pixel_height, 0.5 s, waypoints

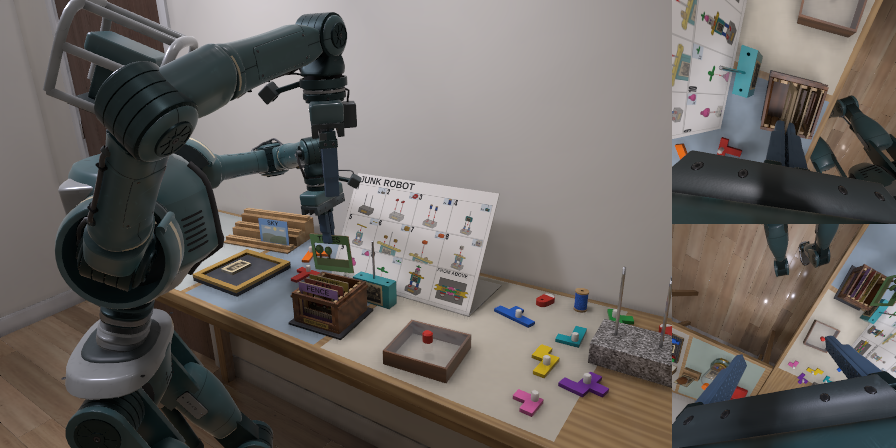R -24 231 827, 0 100 0, -6 0 100, 110. L -47 479 1195, 8 100 -5, -54 0 -84, 2. Base. Camera 682, -2 35 94, 100 6 0

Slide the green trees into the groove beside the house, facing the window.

R329176451 L329253160501501503498 B500500500
